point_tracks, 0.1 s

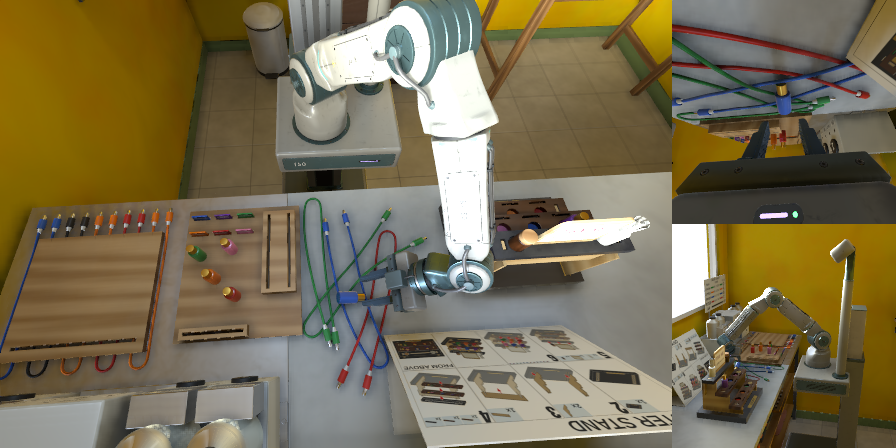R 69 145 649, -73 32 61, 7 92 -40, 42. Base. Camera 740, 1 -40 -92
0: (415.9, 278.3, 0.576)
1: (365.2, 275.7, 0.662)
2: (368.2, 304.1, 0.637)
base: (0.000, 0.000, 0.000)

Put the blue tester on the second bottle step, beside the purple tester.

0: (414.1, 280.0, 0.582)
1: (364.1, 277.2, 0.668)
2: (367.1, 305.4, 0.643)
